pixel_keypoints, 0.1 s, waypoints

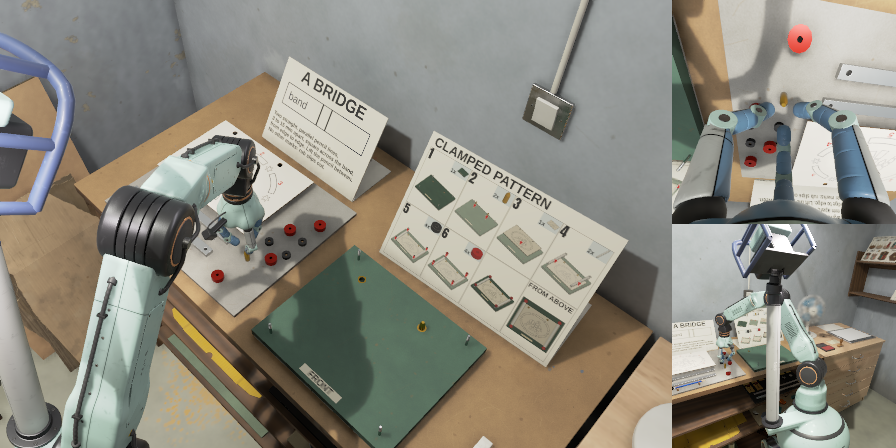R -191 36 1352, -1 63 78, -42 -71 57, 25, tips 0 -21 147, 18 10 146, -18 10 146. Base. Camera 1147, 1 -63 -78

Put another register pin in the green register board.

R403473503413539502405513505t500500500i500500500m500500500
